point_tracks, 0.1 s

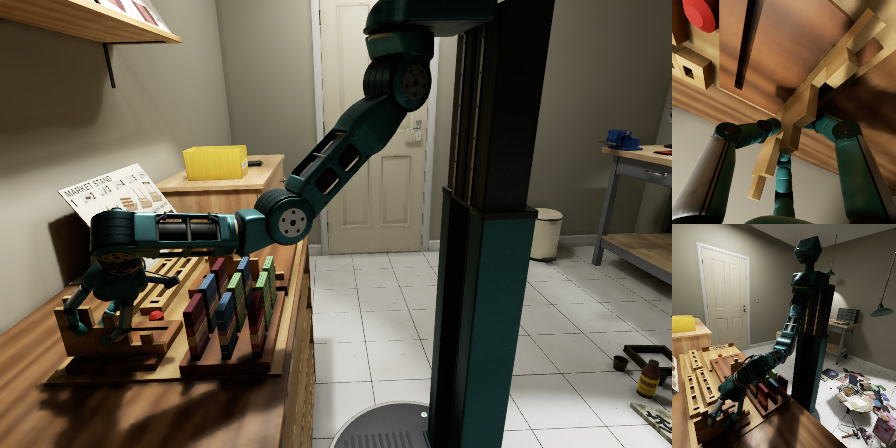R -432 191 684, -46 85 27, 3 32 -95, 26, tips 0 -13 150, 22 13 153, -22 13 153. Base. Camera 472, -3 -95 -32
0: (118.0, 274.5, 0.651)
1: (105.1, 320.8, 0.705)
2: (90.7, 335.3, 0.662)
3: (0.000, -0.013, 0.150)
4: (0.022, 0.013, 0.153)
5: (-0.022, 0.013, 0.153)
base: (0.000, 0.000, 0.000)

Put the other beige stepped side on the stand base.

0: (118.0, 274.6, 0.651)
1: (102.6, 323.3, 0.697)
2: (93.4, 332.6, 0.670)
3: (0.000, 0.003, 0.144)
4: (0.020, 0.012, 0.153)
5: (-0.021, 0.012, 0.153)
base: (0.000, 0.000, 0.001)
